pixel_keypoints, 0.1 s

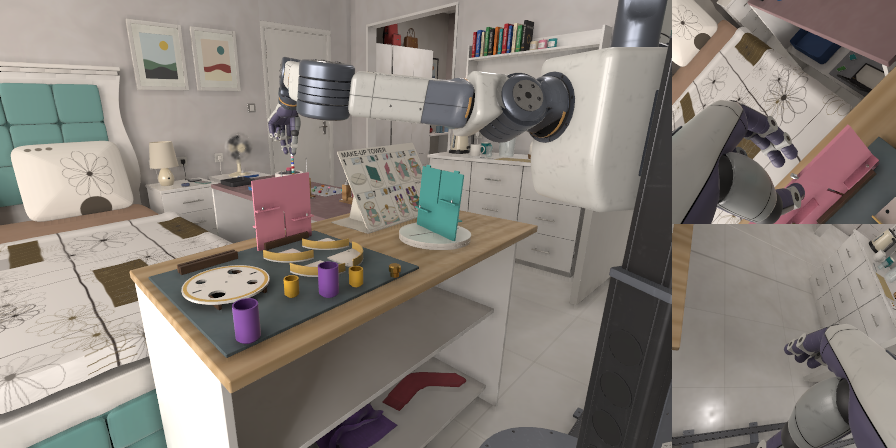R 865 -326 1091, 2 96 29, -19 -28 94, 96, tips 15 -12 123, 21 106 124, 4 106 125, -13 107 122, -28 104 102. L -130 -214 1088, 4 96 29, 46 25 -85, 23, tips 15 -28 124, 24 -66 126, 7 -66 125, -10 -40 66, -21 -39 60. Base. Camera 403, -3 -96 -29

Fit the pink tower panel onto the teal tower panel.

R804264500 L437334503445400500437398503t500500500i500500500m500500500r500500500l500500500
